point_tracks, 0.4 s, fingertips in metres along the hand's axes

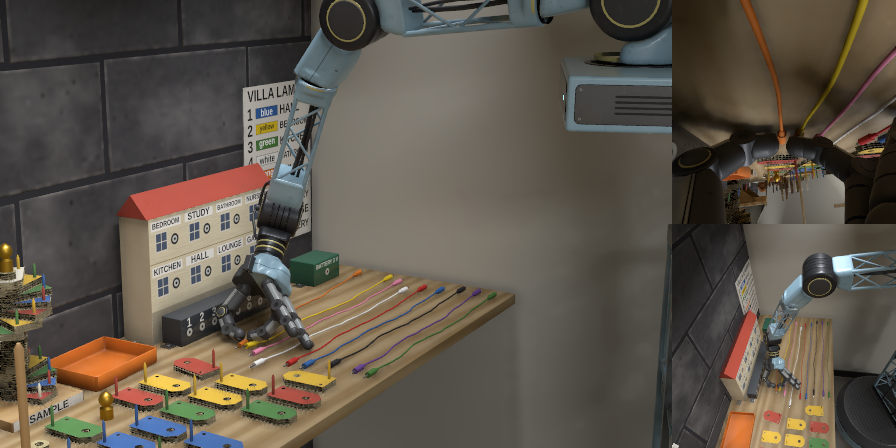R -175 223 2059, -22 88 -42, 88 -1 -48, 7, tips 0 -17 158, 30 122 159, 0 12 158, -30 122 159. Base. Camera 709, 0 -97 -23
0: (259.9, 282.4, 2.110)
1: (238.7, 338.1, 2.066)
2: (250.2, 338.7, 2.053)
3 thumb: (0.000, -0.017, 0.158)
4 index: (0.030, 0.122, 0.159)
5 middle: (0.000, 0.012, 0.158)
6 ring: (-0.030, 0.122, 0.159)
base: (0.000, 0.000, 0.000)

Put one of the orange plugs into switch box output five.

0: (260.5, 284.2, 2.110)
1: (240.4, 339.9, 2.064)
2: (249.1, 340.4, 2.055)
3 thumb: (0.000, -0.015, 0.157)
4 index: (0.030, 0.125, 0.156)
5 middle: (0.000, 0.010, 0.159)
6 ring: (-0.030, 0.125, 0.156)
